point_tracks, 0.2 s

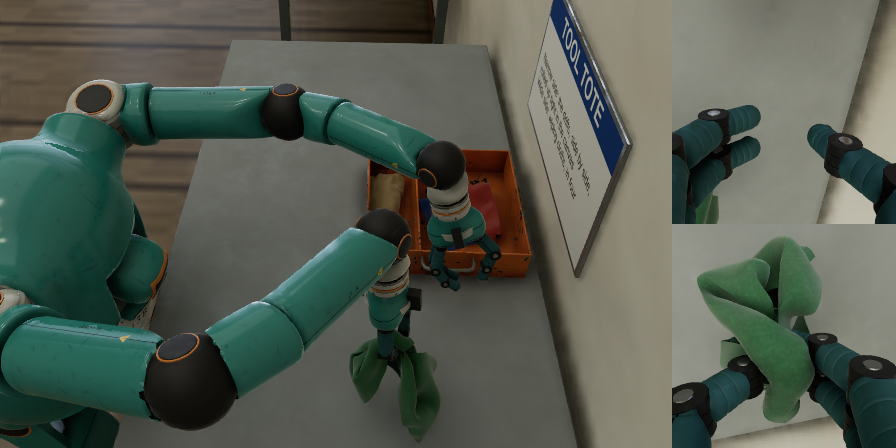R 86 181 992, 12 70 70, 26 -70 66, 1, tips 0 -12 147, 12 6 148, -12 7 148. L 223 87 1114, 29 74 61, 96 -21 -20, 30, tips 0 24 145, 12 -23 147, -12 -23 147. Base. Camera 1022, 0 -70 -71
0: (387.2, 293.3, 0.908)
1: (391.1, 349.4, 0.985)
2: (393.9, 338.0, 0.999)
3: (0.000, -0.012, 0.147)
4: (0.012, 0.006, 0.148)
5: (-0.012, 0.007, 0.148)
10: (454.0, 221.7, 1.042)
11: (481.7, 271.6, 1.109)
12: (452.1, 277.4, 1.119)
13: (0.000, 0.024, 0.145)
14: (0.012, -0.023, 0.147)
15: (-0.012, -0.023, 0.147)
base: (0.000, 0.000, 0.000)

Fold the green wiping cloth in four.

0: (374.2, 280.9, 0.892)
1: (382.1, 338.4, 0.969)
2: (385.0, 327.4, 0.982)
3: (0.000, 0.023, 0.125)
4: (0.012, -0.021, 0.132)
5: (-0.012, -0.021, 0.131)
10: (453.9, 221.7, 1.042)
11: (481.6, 271.6, 1.109)
12: (452.1, 277.3, 1.119)
14: (0.012, -0.023, 0.146)
15: (-0.012, -0.023, 0.146)
